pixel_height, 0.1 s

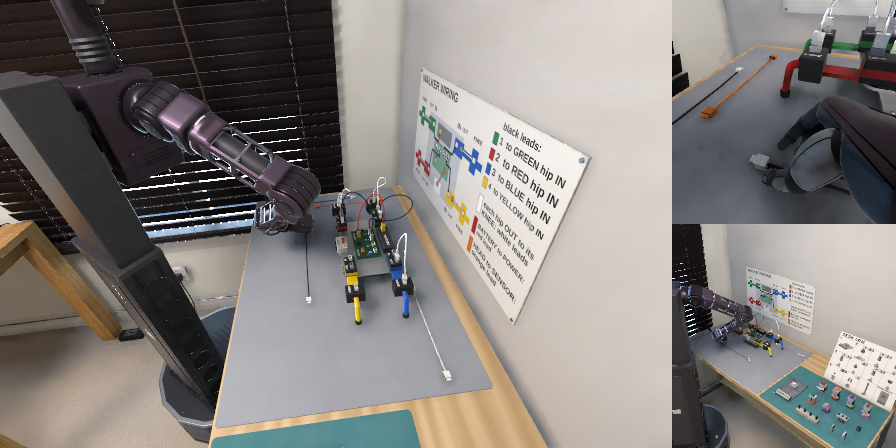R -156 621 839, -8 77 64, 99 0 12, 13, tips 12 21 105, 12 57 105, 5 36 63, -8 33 55, -18 32 50. Base. Camera 646, -5 60 80, 100 8 0

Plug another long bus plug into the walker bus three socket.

R304224016499502500499t500500500i499500500m500500500r500500500l500500500 B500500500
